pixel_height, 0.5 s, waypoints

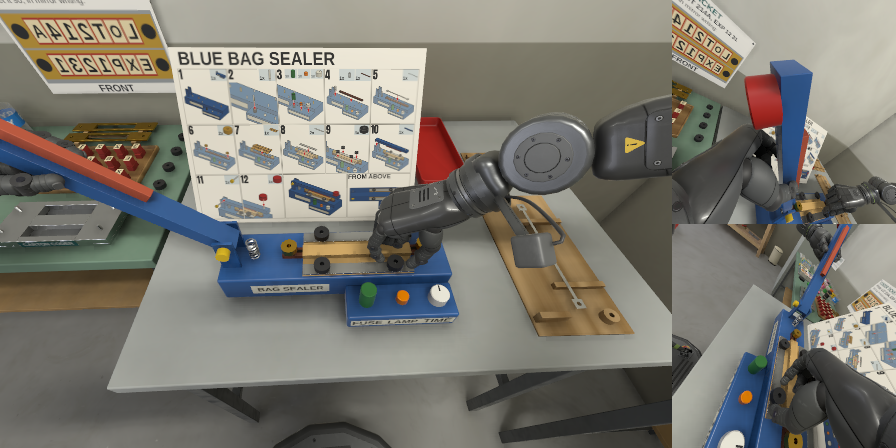R 94 359 232, 0 100 0, -98 0 20, 18, tips 15 24 124, 15 70 125, 7 44 74, -10 41 66, -21 39 59. L -292 204 247, 98 17 4, 4 0 -100, 16, tips 14 -24 124, 15 -66 126, 6 -45 62, -10 -43 55, -22 -41 51. Base. Head -4 40. Camera 447, 1 77 64, 100 -1 0

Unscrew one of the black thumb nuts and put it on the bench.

R395258086500500500494t500504500i500495500m500500500r500500500l500500500 L061164243499500501485t503485496i502516495m500500500r500500500l501501501 B500500500 E502499
